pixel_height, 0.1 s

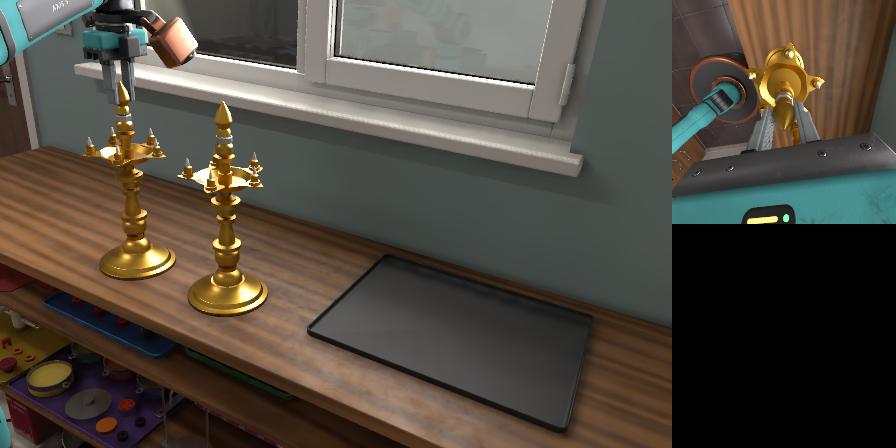R -400 256 1080, 0 100 0, 45 0 89, 30. Base. Camera 622, 2 42 91, 100 -6 0

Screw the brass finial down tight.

R120095365500535500513 B500500500
